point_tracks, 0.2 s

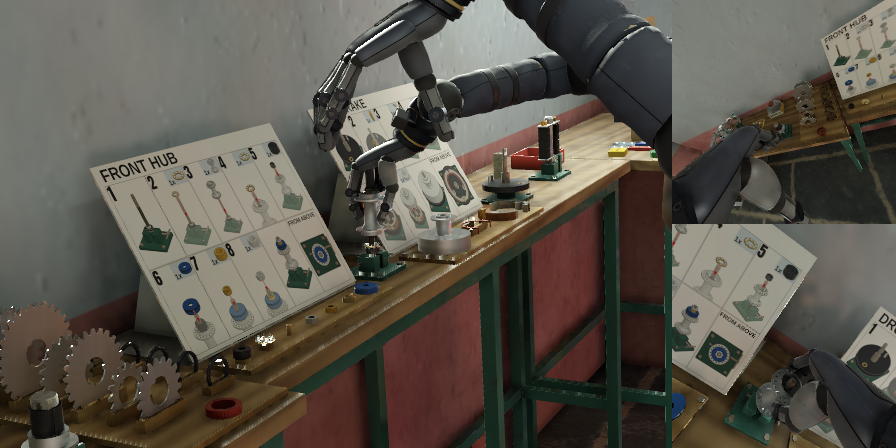R 59 -19 1888, -6 98 16, -86 -13 49, 18, tips 15 28 124, 24 65 125, 6 56 124, -10 42 59, -22 40 54. L 52 -93 1141, 7 97 22, 99 -4 -14, 96, tips 15 12 123, 21 -106 124, 4 -106 125, -13 -107 122, -28 -104 102. Base. Camera 1353, -7 -97 -22
0: (374.8, 140.8, 1.868)
1: (380.0, 213.2, 1.879)
2: (360.4, 210.3, 1.897)
3: (0.015, 0.028, 0.124)
4: (0.024, 0.065, 0.125)
5: (0.006, 0.056, 0.124)
6: (-0.010, 0.042, 0.059)
7: (-0.022, 0.040, 0.054)
10: (378.6, 12.7, 1.115)
11: (442.9, 129.3, 1.133)
12: (329.5, 135.0, 1.149)
13: (0.015, 0.012, 0.123)
14: (0.021, -0.106, 0.124)
15: (0.004, -0.106, 0.125)
16: (-0.013, -0.107, 0.122)
17: (-0.028, -0.104, 0.102)
base: (0.000, 0.000, 0.000)

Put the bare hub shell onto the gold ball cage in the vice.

0: (375.3, 146.1, 1.871)
1: (376.4, 217.8, 1.885)
2: (364.6, 216.0, 1.896)
3: (0.015, 0.031, 0.123)
4: (0.024, 0.062, 0.125)
5: (0.006, 0.057, 0.124)
7: (-0.021, 0.040, 0.054)
10: (379.0, 12.5, 1.115)
11: (443.1, 129.1, 1.133)
12: (329.8, 134.8, 1.149)
